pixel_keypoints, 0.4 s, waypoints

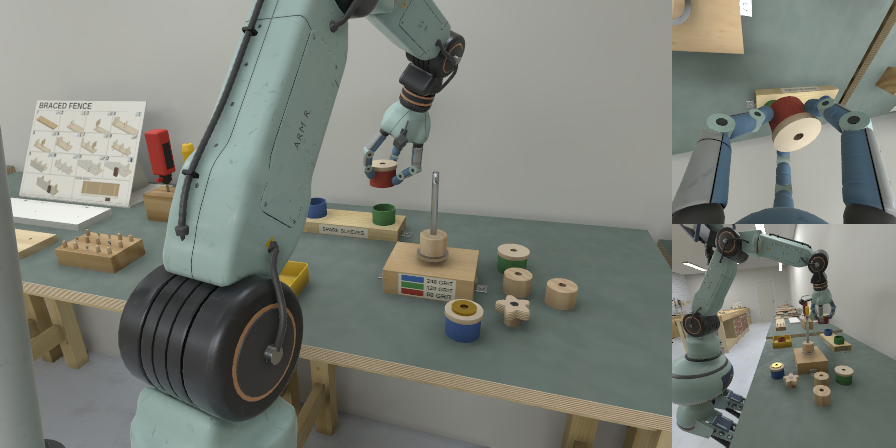R 105 -104 923, -24 74 62, -68 -59 44, 47, tips 0 -23 146, 31 16 148, -32 17 149. Base. Camera 458, -5 -92 -40

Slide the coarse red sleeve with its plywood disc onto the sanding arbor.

R633264332613377338586357319t500502499i492498498m509497498
